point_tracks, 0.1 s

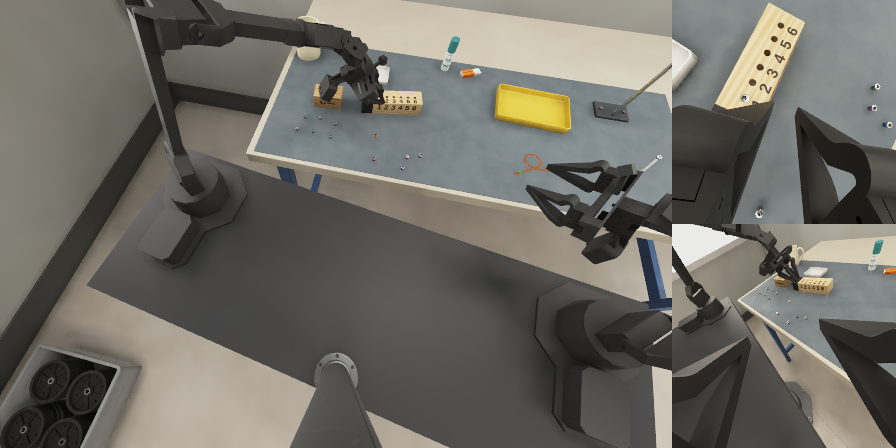R 358 -75 482, -63 -47 62, 75 -58 31, 66. L 118 -337 751, 55 25 80, 15 91 -39, 22. Camera 630, 0 -40 -92
0: (632.2, 210.8, 0.408)
1: (529.5, 193.3, 0.468)
2: (555.3, 166.7, 0.495)
10: (357.2, 66.2, 0.656)
11: (380.6, 103.2, 0.743)
12: (377.2, 91.9, 0.759)

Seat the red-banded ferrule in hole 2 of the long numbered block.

0: (632.2, 210.8, 0.408)
1: (529.5, 193.3, 0.468)
2: (555.4, 166.6, 0.495)
10: (358.7, 74.6, 0.637)
11: (380.3, 114.0, 0.725)
12: (378.1, 102.0, 0.741)
